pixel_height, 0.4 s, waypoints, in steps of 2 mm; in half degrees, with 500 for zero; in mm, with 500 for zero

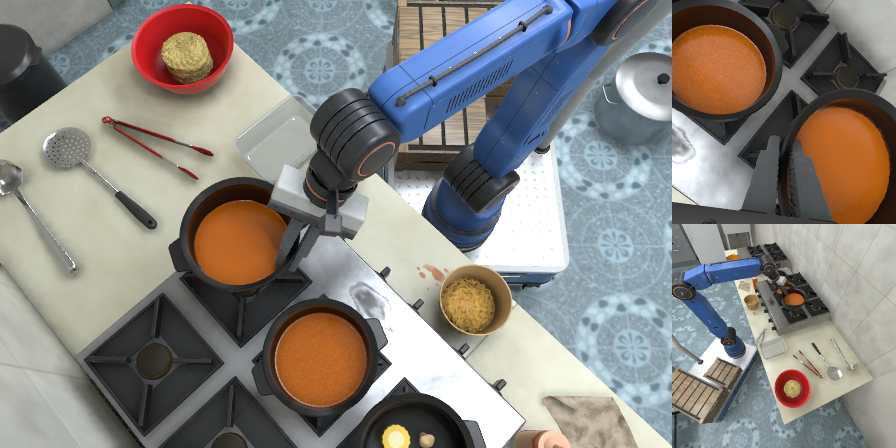R -76 831 248, -36 88 -32, -92 -28 28, 11. Camera 1832, 0 94 35, 100 0 0

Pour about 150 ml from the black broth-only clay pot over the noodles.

R332231503501499504489
